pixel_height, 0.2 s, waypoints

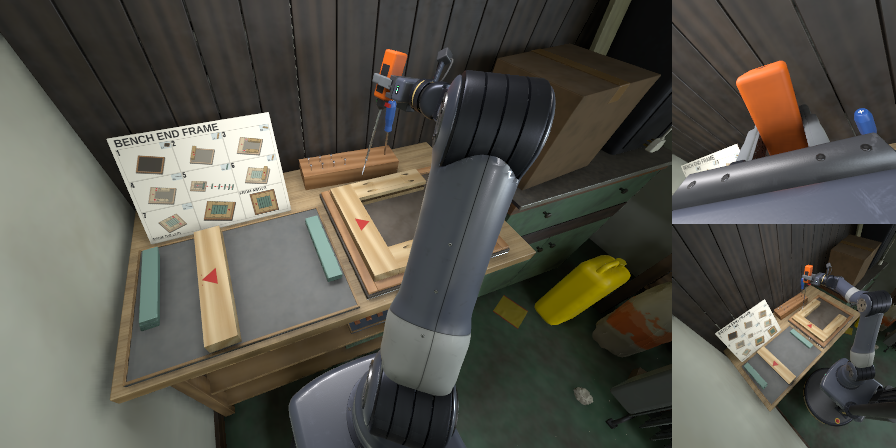R 125 310 760, -53 9 84, 83 29 49, 42. Base. Head -20 49. Camera 680, 0 75 66, 100 0 0

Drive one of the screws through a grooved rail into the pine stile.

R406089352486513510490 B500500500 E501499
